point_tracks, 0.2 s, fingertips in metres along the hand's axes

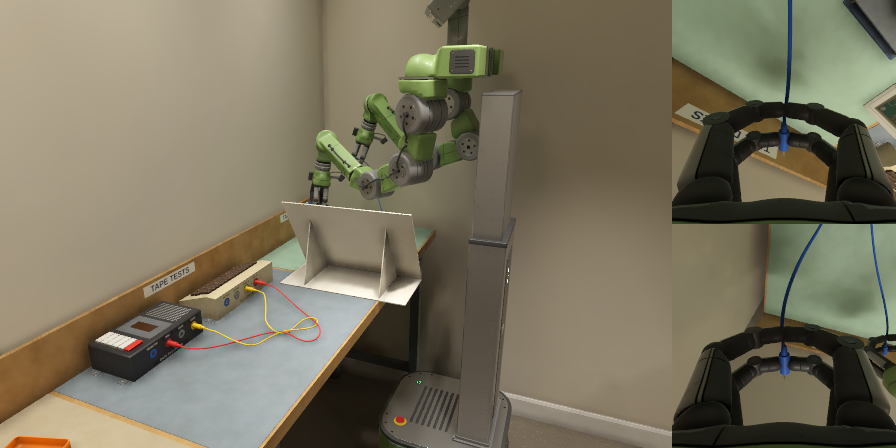R 89 -262 2009, -26 82 50, -21 46 -86, 0, tips 18 -6 129, 18 5 129, -18 10 128, -18 -10 128. L -73 -68 1868, -15 92 35, 17 37 -91, 0, tips 18 7 130, 18 -6 130, -18 -10 129, -18 11 129. Base. Camera 660, -2 -95 -31
0: (364.8, 133.9, 1.948)
1: (356.7, 159.4, 2.017)
2: (355.9, 161.1, 2.000)
3 thumb: (0.018, -0.006, 0.129)
4 index: (0.018, 0.005, 0.129)
5 middle: (-0.018, 0.010, 0.128)
6 ring: (-0.018, -0.010, 0.128)
10: (320.5, 175.7, 1.826)
11: (316.5, 206.2, 1.859)
12: (315.8, 204.5, 1.877)
13 thumb: (0.018, 0.007, 0.130)
14 index: (0.018, -0.006, 0.130)
15 middle: (-0.018, -0.010, 0.129)
16 ring: (-0.018, 0.011, 0.129)
base: (0.000, 0.000, 0.000)

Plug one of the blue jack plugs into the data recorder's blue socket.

0: (362.6, 127.9, 1.941)
1: (353.4, 152.7, 2.014)
2: (352.1, 154.3, 1.997)
3 thumb: (0.019, 0.012, 0.115)
4 index: (0.018, -0.022, 0.106)
5 middle: (-0.018, -0.016, 0.108)
6 ring: (-0.018, 0.016, 0.108)
10: (321.7, 163.2, 1.803)
11: (315.0, 193.8, 1.837)
12: (314.5, 192.0, 1.855)
13 thumb: (0.019, -0.012, 0.115)
14 index: (0.018, 0.022, 0.106)
15 middle: (-0.018, 0.017, 0.108)
16 ring: (-0.018, -0.016, 0.108)
